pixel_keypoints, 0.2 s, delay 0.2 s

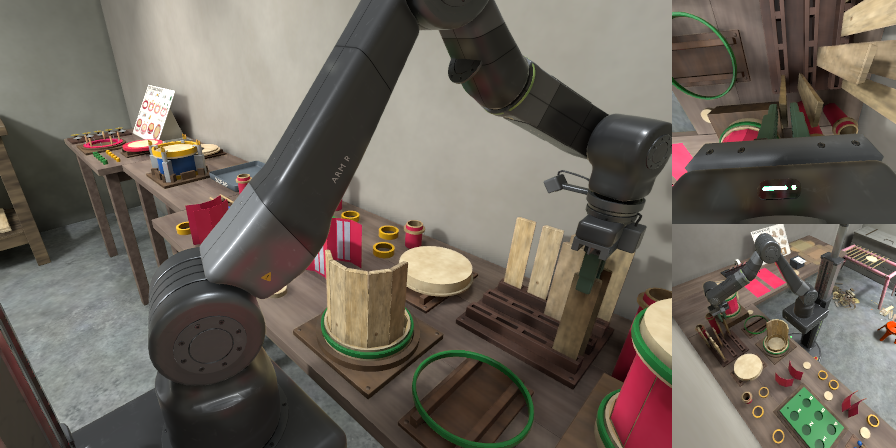R 408 93 630, 2 89 45, 75 -31 59, 17. Base. Camera 1401, -2 -90 -44

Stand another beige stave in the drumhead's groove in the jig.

R771484500747587508751580492 B500500500
